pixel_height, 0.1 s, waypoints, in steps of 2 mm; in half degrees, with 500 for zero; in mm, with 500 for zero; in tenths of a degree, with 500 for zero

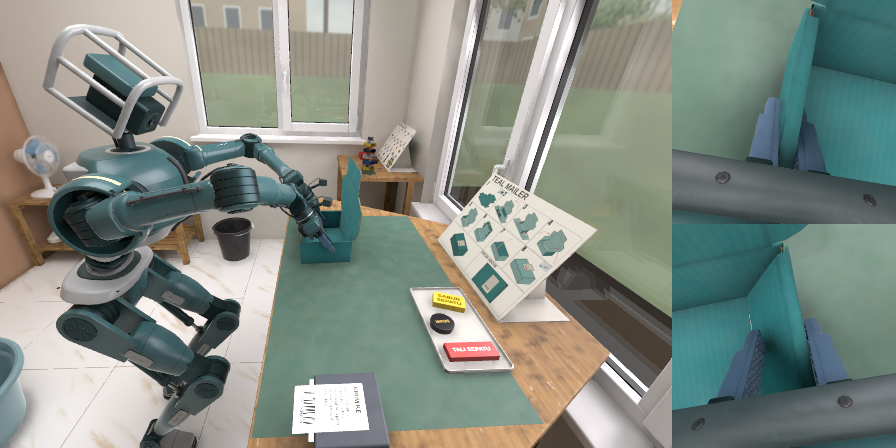R -1 495 839, 59 81 1, 12 -8 -99, 36. L -25 520 1066, 57 82 8, 12 1 -99, 9. Base. Camera 1329, 1 44 90, 100 -3 0

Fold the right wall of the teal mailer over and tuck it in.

R329251407499499501492 L324221405499501501491 B500500500
